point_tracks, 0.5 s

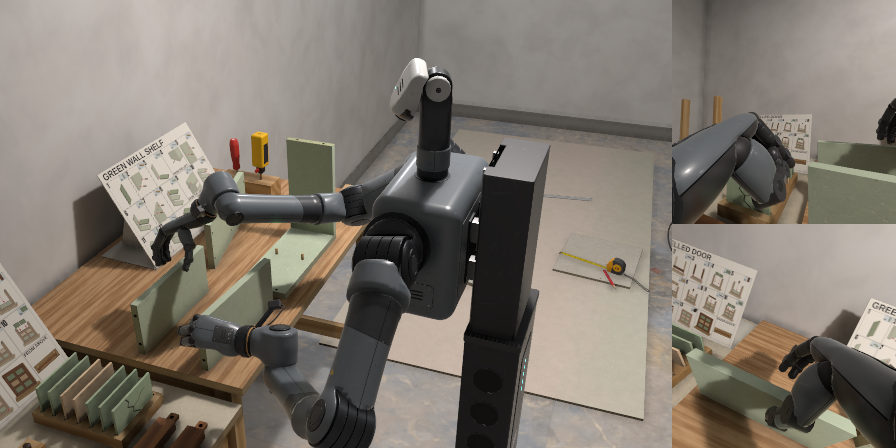R -393 93 1776, -12 97 19, -92 -18 34, 53, tips 17 12 123, 27 82 124, 6 82 124, -16 83 121. L -309 230 1571, -61 21 76, 78 35 53, 0, tips 23 -44 81, 23 -47 124, 6 -44 75, -13 -40 67. Base. Camera 1092, -1 -88 -48
0: (176.1, 213.0, 1.753)
1: (185.2, 264.7, 1.763)
2: (159.4, 258.7, 1.788)
3: (0.017, 0.012, 0.123)
4: (0.027, 0.082, 0.124)
5: (0.006, 0.082, 0.124)
6: (-0.016, 0.083, 0.121)
10: (218.0, 324.7, 1.480)
11: (194.5, 331.9, 1.576)
12: (186.2, 329.3, 1.566)
13: (0.023, -0.044, 0.081)
14: (0.023, -0.047, 0.124)
15: (0.006, -0.044, 0.075)
16: (-0.013, -0.040, 0.067)
base: (0.000, 0.000, 0.000)

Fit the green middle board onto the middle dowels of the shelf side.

0: (174.3, 236.2, 1.763)
1: (183.7, 287.4, 1.773)
2: (157.8, 281.3, 1.798)
3: (0.016, 0.012, 0.123)
4: (0.026, 0.082, 0.124)
10: (218.0, 324.6, 1.480)
11: (194.5, 331.8, 1.576)
12: (186.3, 329.2, 1.566)
14: (0.023, -0.046, 0.124)
16: (-0.013, -0.040, 0.066)
